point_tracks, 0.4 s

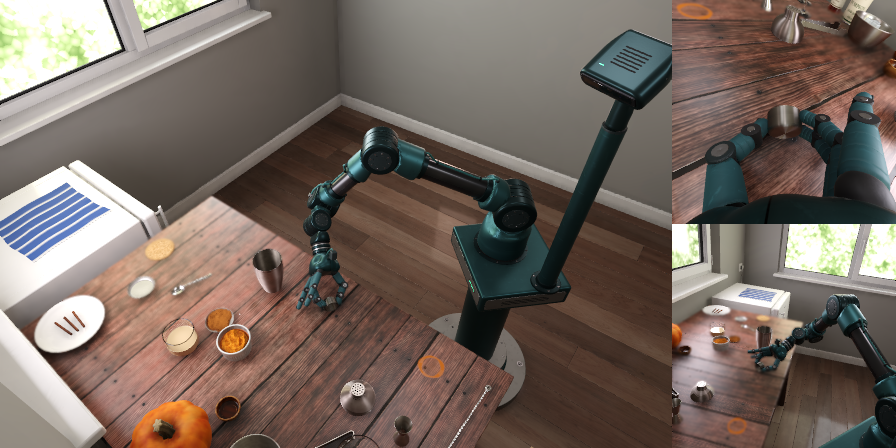R -18 233 1407, 17 94 -28, -93 5 -38, 34, tips 0 -27 144, 35 85 142, 12 25 146, -12 25 146, -35 89 140. Camera 1988, -4 -71 -71
0: (322.6, 261.5, 1.441)
1: (337.1, 298.8, 1.417)
2: (320.6, 300.8, 1.397)
3: (0.000, -0.027, 0.144)
4: (0.035, 0.085, 0.142)
5: (0.012, 0.025, 0.146)
6: (-0.012, 0.025, 0.146)
7: (-0.035, 0.089, 0.140)

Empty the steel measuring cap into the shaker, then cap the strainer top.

0: (325.8, 266.2, 1.346)
1: (338.1, 305.9, 1.352)
2: (327.3, 308.8, 1.329)
3: (0.000, 0.004, 0.130)
4: (0.035, 0.089, 0.140)
5: (0.012, -0.003, 0.136)
6: (-0.012, -0.002, 0.136)
7: (-0.035, 0.086, 0.141)
